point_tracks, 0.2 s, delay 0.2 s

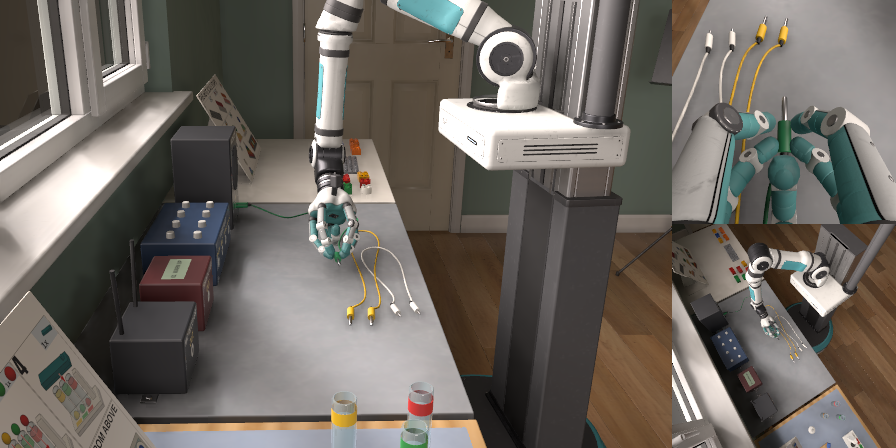R 2 60 1482, 9 87 -48, -65 42 63, 24, tips 0 -26 147, 23 -8 147, 9 9 145, 12 -17 93, -11 -5 145. Base. Camera 1357, 1 -94 -35
0: (331.0, 202.9, 1.540)
1: (342.7, 247.4, 1.468)
2: (329.1, 255.5, 1.496)
3: (0.000, -0.026, 0.147)
4: (0.023, -0.008, 0.147)
5: (0.009, 0.009, 0.145)
6: (0.012, -0.017, 0.093)
7: (-0.011, -0.005, 0.145)
base: (0.000, 0.000, 0.000)

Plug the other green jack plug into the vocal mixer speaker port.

0: (335.5, 196.7, 1.545)
1: (336.8, 242.4, 1.476)
2: (329.2, 247.3, 1.497)
4: (0.023, -0.007, 0.147)
5: (-0.001, 0.001, 0.137)
7: (0.000, 0.002, 0.137)
